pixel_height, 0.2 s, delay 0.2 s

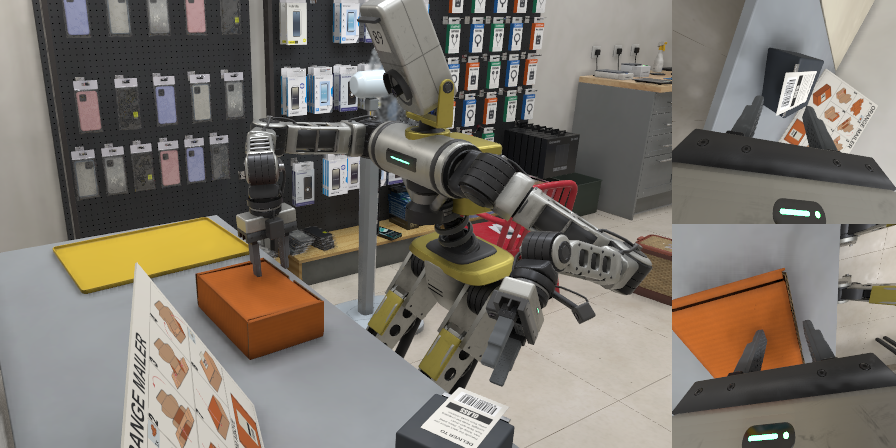R -130 516 1161, 5 100 4, 84 -6 54, 52. L 233 496 762, -48 62 -63, -37 -79 -49, 56. Base. Camera 602, 0 34 94, 100 -1 0

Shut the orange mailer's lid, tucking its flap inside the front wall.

R256244129483500493501 L494367107500500500500 B500500500
